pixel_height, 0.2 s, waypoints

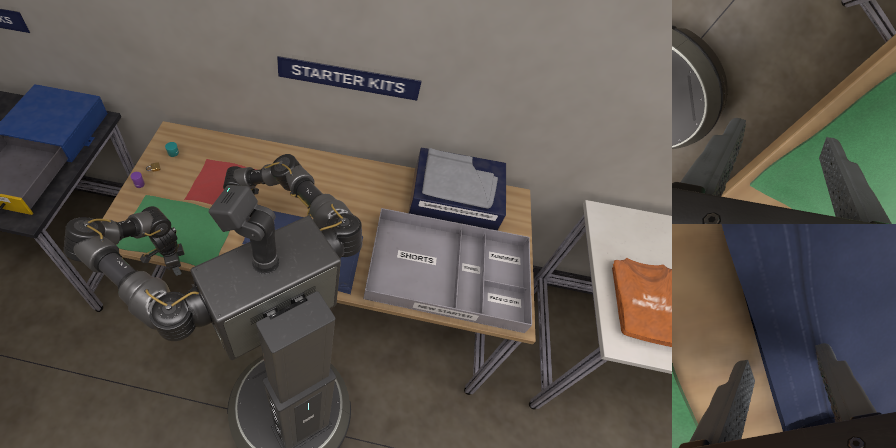R -276 1654 1164, 12 99 -2, 97 -12 -19, 50. L -525 1578 926, -2 100 7, -36 -7 93, 60. Base. Camera 1681, 4 81 58, 100 -5 0

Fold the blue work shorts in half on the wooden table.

R251225024 L175263102 B500500500
